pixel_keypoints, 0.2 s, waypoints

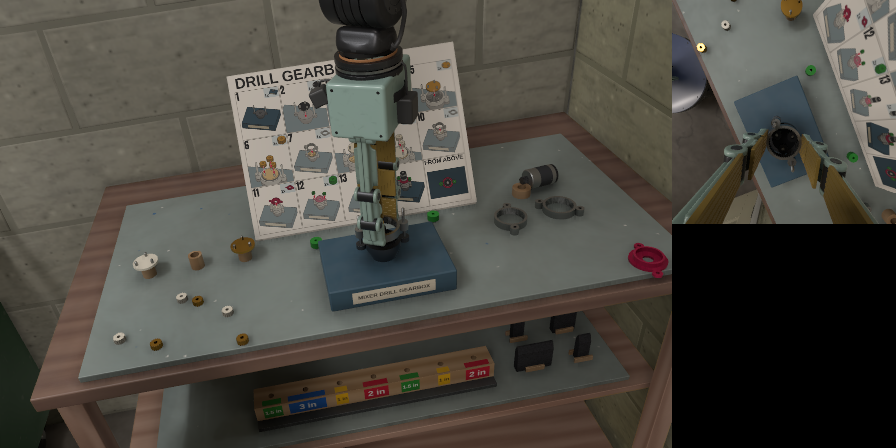R 69 -9 912, 11 82 56, 37 -56 74, 56. Camera 637, -11 -82 -56

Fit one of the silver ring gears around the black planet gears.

R538392503537511507550477499
